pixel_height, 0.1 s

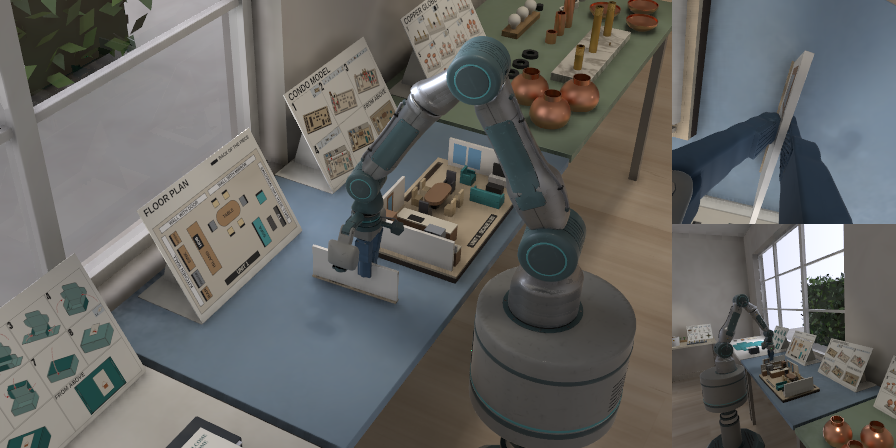R 58 1386 1748, 0 100 0, -47 0 -88, 7. Base. Camera 1463, 0 58 81, 100 1 0

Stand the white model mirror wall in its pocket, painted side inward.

R366252124500506500493
